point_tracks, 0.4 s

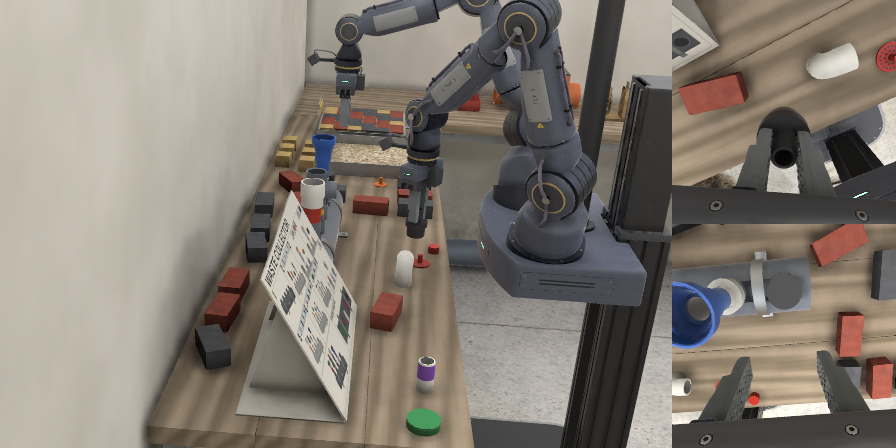R 22 -268 2085, -5 92 38, 7 -38 92, 55. L 175 -20 1776, -5 92 39, 57 -29 77, 20. Base. Camera 859, 5 -92 -38
0: (346.5, 70.3, 2.040)
1: (342.8, 121.3, 2.051)
2: (344.6, 113.6, 2.120)
10: (421.1, 160.8, 1.730)
11: (420.5, 211.2, 1.791)
12: (411.3, 216.3, 1.761)
base: (0.000, 0.000, 0.000)

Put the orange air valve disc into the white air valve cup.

0: (359.8, 83.9, 2.154)
1: (356.6, 131.5, 2.171)
2: (357.7, 125.1, 2.229)
10: (385.2, 123.0, 1.742)
11: (383.1, 175.3, 1.796)
12: (379.2, 177.8, 1.780)
